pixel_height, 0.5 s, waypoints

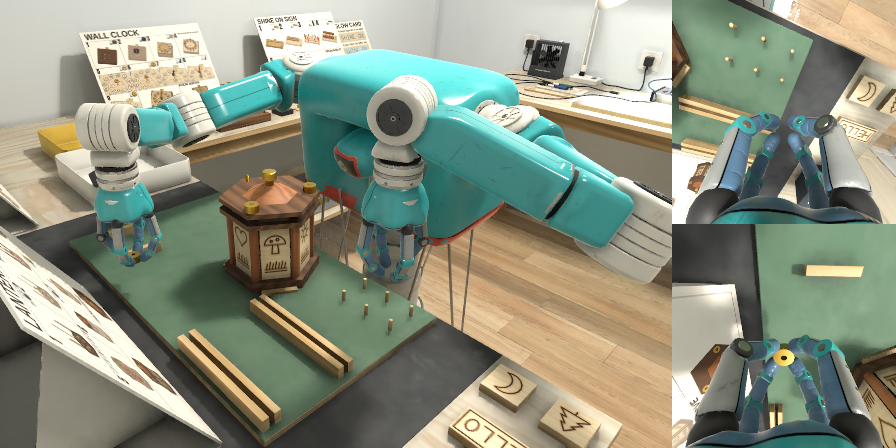R -320 450 709, 0 100 0, 100 0 0, 18, tips 0 -16 123, 16 0 123, 0 16 123, -16 0 123. L 82 377 577, 1 100 1, 94 -1 33, 17, tips 0 15 123, 15 0 123, 0 -15 123, -15 0 123. Base. Camera 524, 1 48 88, 100 -2 0

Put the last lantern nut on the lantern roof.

R190190162501393500485t500506497i492500496m500492496r508500496 L390265148500500500501t500500500i500500500m500500500r499500500 B500500500
